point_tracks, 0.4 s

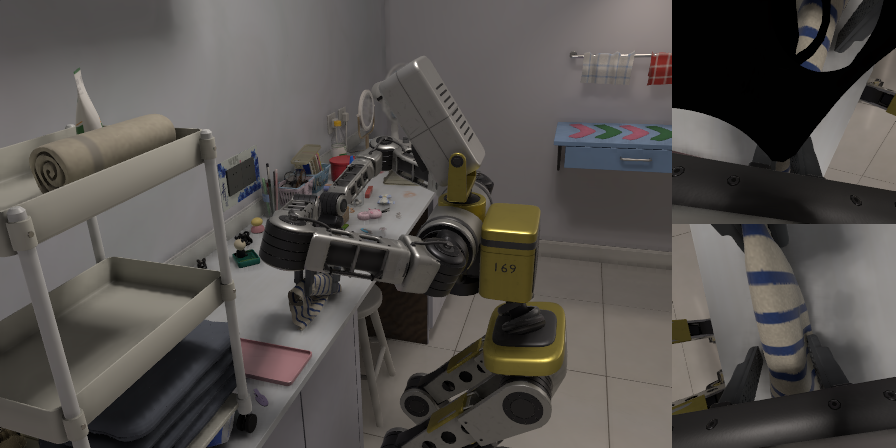R -32 157 1478, -11 99 2, -93 -11 36, 50. L -76 155 1384, -3 91 41, 93 18 -33, 13. Base. Camera 1492, -6 -93 -37
0: (327.6, 238.1, 1.475)
1: (335.1, 287.2, 1.465)
2: (309.8, 283.1, 1.490)
10: (303.5, 242.9, 1.335)
11: (309.4, 289.9, 1.378)
12: (296.7, 286.8, 1.389)
base: (0.000, 0.000, 0.000)

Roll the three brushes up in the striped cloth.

0: (327.0, 241.8, 1.475)
1: (334.5, 290.9, 1.465)
2: (309.2, 286.8, 1.490)
10: (303.5, 242.9, 1.335)
11: (309.2, 289.8, 1.378)
12: (297.0, 286.8, 1.389)
